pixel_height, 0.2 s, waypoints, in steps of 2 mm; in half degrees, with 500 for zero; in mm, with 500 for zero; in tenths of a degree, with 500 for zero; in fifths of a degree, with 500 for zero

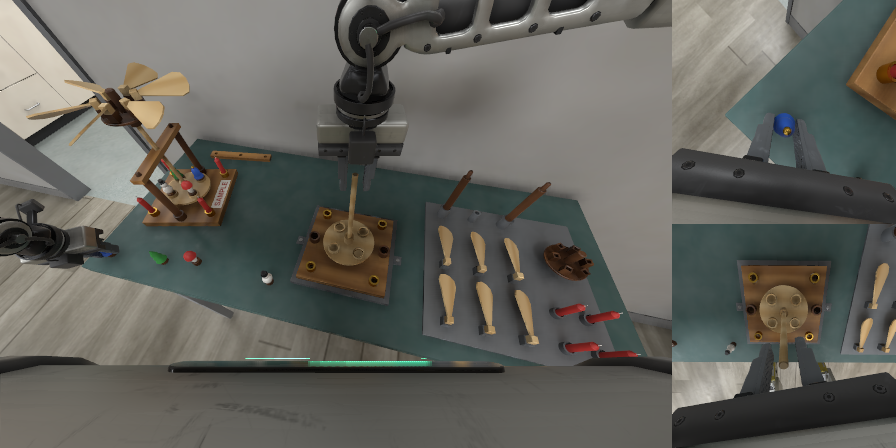R 32 279 265, 0 100 -1, 100 0 0, 28. L -577 507 248, -12 94 32, 94 0 35, 24. Base. Head 0 57. Camera 1334, 0 84 55, 100 0 0

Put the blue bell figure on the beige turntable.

R357171540500500500500 L102246424498492497490 B500500500
